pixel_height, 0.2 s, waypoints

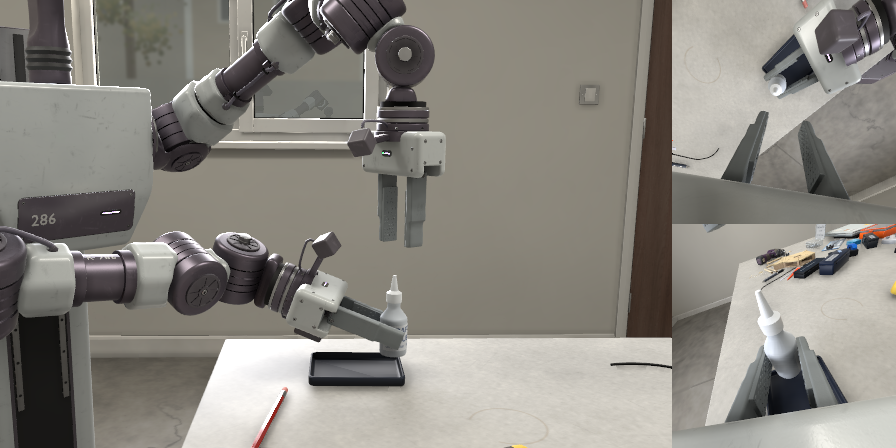R 85 262 758, 93 34 -13, -14 0 -99, 31. L 82 151 790, 0 100 -1, -55 1 83, 40. Camera 311, 0 16 99, 100 -1 0

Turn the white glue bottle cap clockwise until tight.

R382335047500500500494 L401232167500500500500
